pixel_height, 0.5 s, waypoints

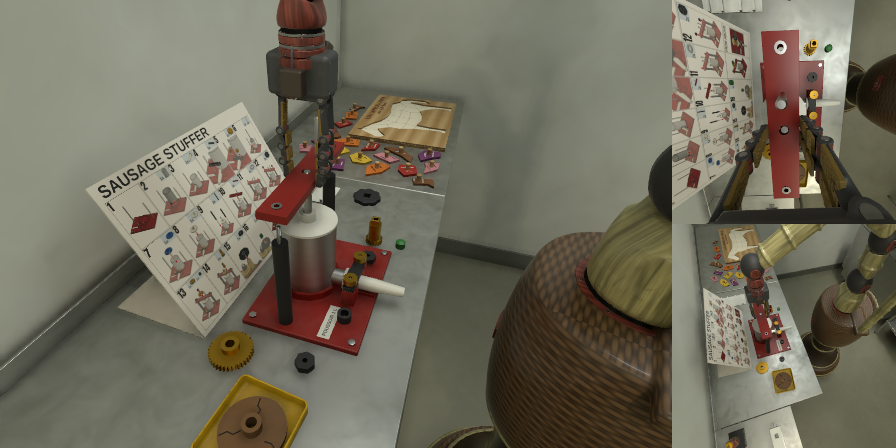R -43 300 579, 0 100 0, 95 0 -30, 47. Camera 560, 1 58 81, 100 -2 0

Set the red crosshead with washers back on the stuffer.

R305173249500500500489
